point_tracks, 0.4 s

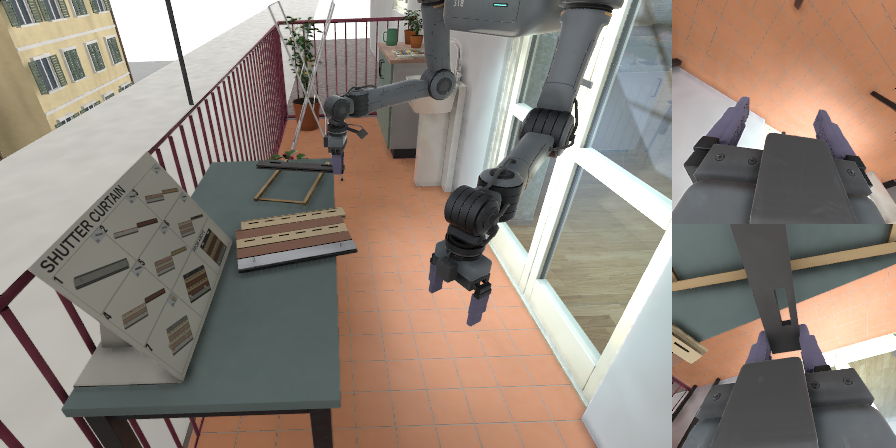R 9 -197 1356, 3 84 54, 18 -54 82, 42. L 232 151 764, 3 84 54, -50 -46 74, 94. Base. Camera 639, -3 -84 -54
0: (336.7, 133.5, 1.291)
1: (335.9, 170.4, 1.331)
2: (339.0, 163.0, 1.381)
10: (462.2, 251.2, 0.699)
11: (433.3, 283.5, 0.806)
12: (475.3, 318.6, 0.722)
base: (0.000, 0.000, 0.000)

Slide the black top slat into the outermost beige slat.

0: (365.8, 135.2, 1.263)
1: (365.3, 172.3, 1.307)
2: (365.1, 165.8, 1.350)
10: (462.6, 251.2, 0.699)
11: (433.6, 283.5, 0.806)
12: (475.7, 318.7, 0.722)
